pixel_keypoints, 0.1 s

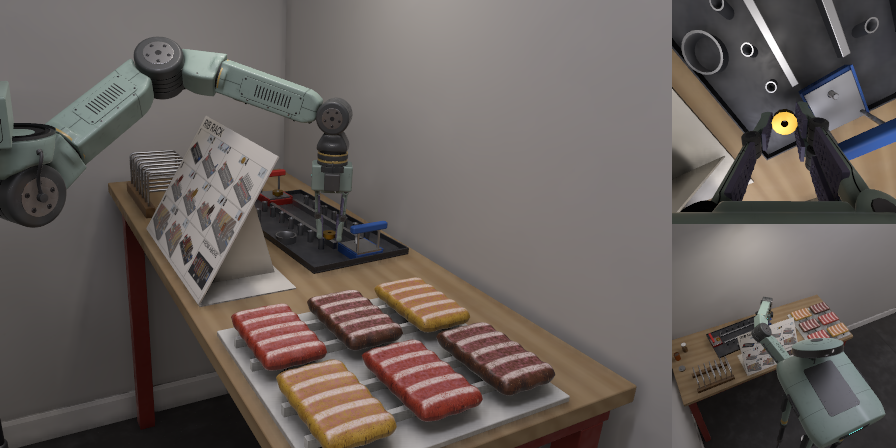R -14 13 1310, -5 94 33, 100 4 3, 27. Base. Camera 505, 5 -94 -34

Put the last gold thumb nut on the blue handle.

R500426503493506502502506504 B500500500
